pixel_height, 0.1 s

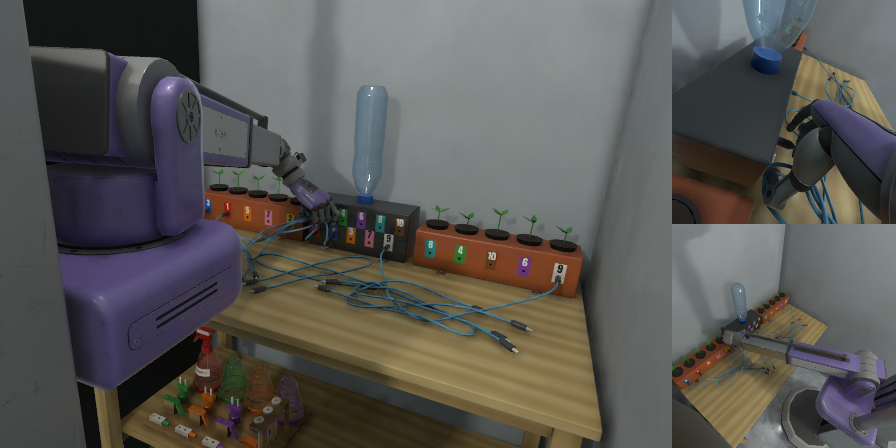R -22 366 1190, 13 95 28, 85 3 -52, 43, tips 16 3 111, 15 86 114, 6 36 86, -9 32 80, -18 32 70. Base. Camera 444, 1 30 96, 100 -5 0

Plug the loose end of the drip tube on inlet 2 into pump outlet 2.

R320221080500500500501t501499500i500500500m500500500r500500501l500500500 B500500500
